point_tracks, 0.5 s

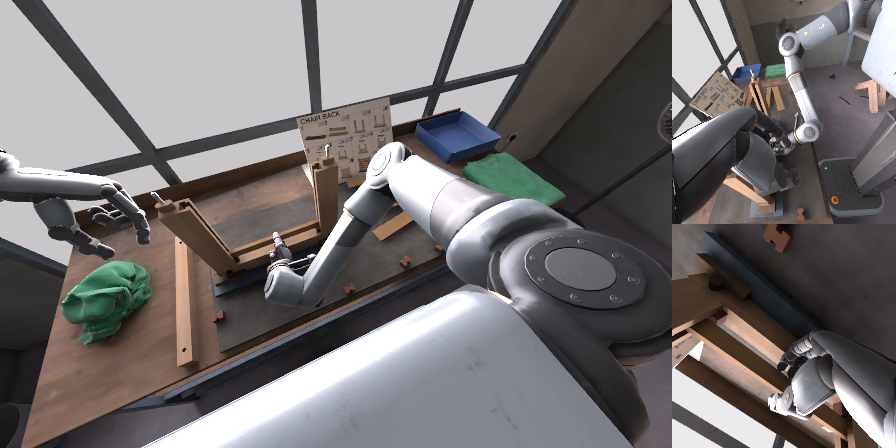R -181 55 706, -40 -75 53, 2 57 82, 33, tips 17 22 124, 26 71 124, 6 71 124, -13 40 67. L -330 28 348, 22 83 51, -76 48 -44, 18, tips 17 -22 123, 26 -70 125, 6 -44 75, -13 -41 67. Base. Head -24 55. Camera 743, 0 -57 -82
0: (288.7, 273.2, 0.642)
1: (275.5, 235.9, 0.684)
2: (279.4, 244.5, 0.728)
3: (0.017, 0.022, 0.124)
4: (0.026, 0.071, 0.124)
5: (0.006, 0.071, 0.124)
6: (-0.013, 0.040, 0.067)
10: (55.9, 166.8, 0.286)
11: (107.8, 247.3, 0.339)
12: (136.6, 234.8, 0.356)
13: (0.017, -0.022, 0.123)
14: (0.026, -0.070, 0.125)
15: (0.006, -0.044, 0.075)
16: (-0.013, -0.041, 0.067)
base: (0.000, 0.000, 0.000)
head: (-0.418, 0.960)

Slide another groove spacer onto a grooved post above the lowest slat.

0: (292.8, 284.9, 0.622)
1: (278.9, 245.6, 0.663)
2: (282.9, 253.9, 0.707)
4: (0.026, 0.072, 0.125)
5: (0.006, 0.073, 0.125)
6: (-0.013, 0.041, 0.066)
10: (56.3, 166.4, 0.287)
11: (107.8, 246.8, 0.340)
12: (136.9, 234.3, 0.357)
14: (0.025, -0.069, 0.125)
16: (-0.013, -0.041, 0.066)
